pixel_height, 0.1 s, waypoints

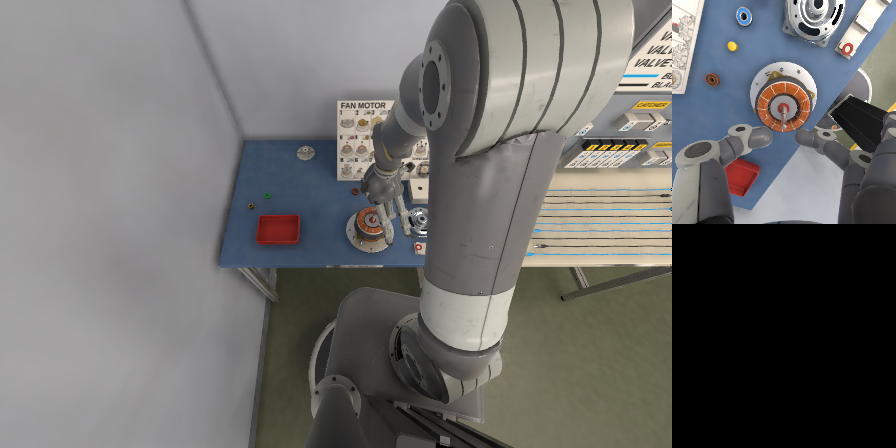R 125 698 432, 0 100 -1, 44 -1 -90, 26, tips 0 -26 158, 30 124 157, 0 23 160, -30 124 157. Base. Camera 873, 0 88 47, 100 0 0

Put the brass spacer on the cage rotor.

R368205177500488499502t500499501i500499502m500501500r500500500 B500500500
